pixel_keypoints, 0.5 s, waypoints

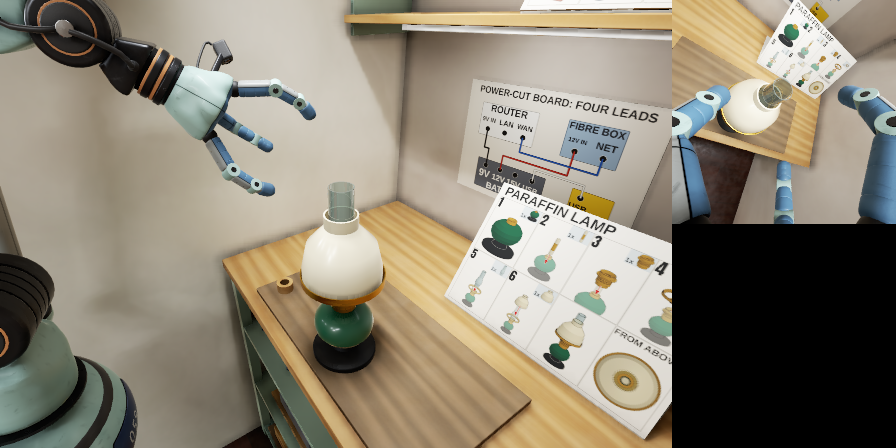R -81 -106 519, 76 40 51, 44 25 -86, 114, tips 0 -65 147, 57 33 146, -56 32 146. Camera 613, -2 -86 -50

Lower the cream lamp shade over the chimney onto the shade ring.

done
